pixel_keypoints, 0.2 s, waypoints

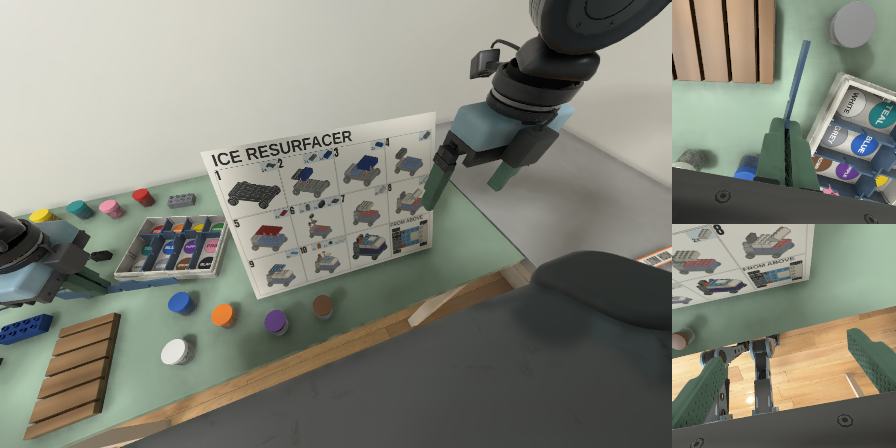R 189 -49 328, 0 60 80, 95 -26 19, 110. L -420 112 395, 0 60 80, -16 -79 60, 2. Base. Camera 477, 0 -60 -80

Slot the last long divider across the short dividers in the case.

R679326501589465501662434501 L226500606288550577284562587 B500500500
